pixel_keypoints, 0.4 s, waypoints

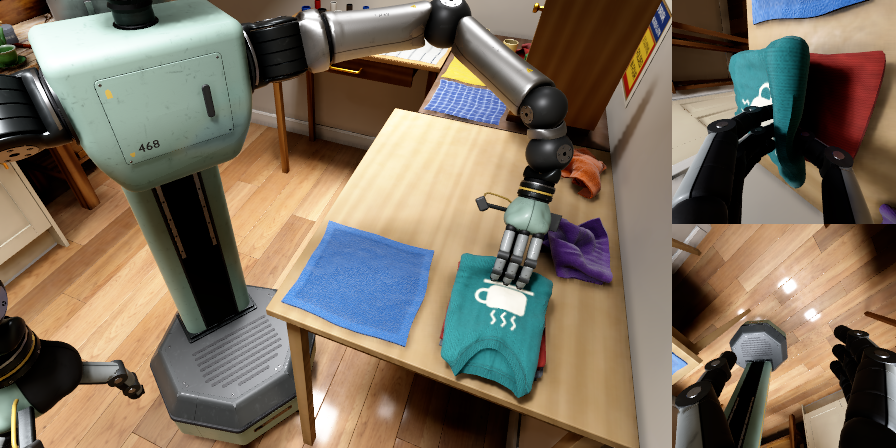R -304 230 481, -1 71 70, -82 40 -41, 112, tips 0 -66 145, 23 64 147, 0 64 147, -23 64 147. L 324 95 774, -25 96 16, 32 -7 94, 4, tips 0 10 145, 23 -16 147, 0 -11 148, -23 -16 147. Base. Camera 1508, 1 -72 -70

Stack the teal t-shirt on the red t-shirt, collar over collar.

R186723500296746498179843502t500500500i500500499m500500500r500500500 L686485567667572538668572545t500497500i500501500m500504499r500500500 B500500500
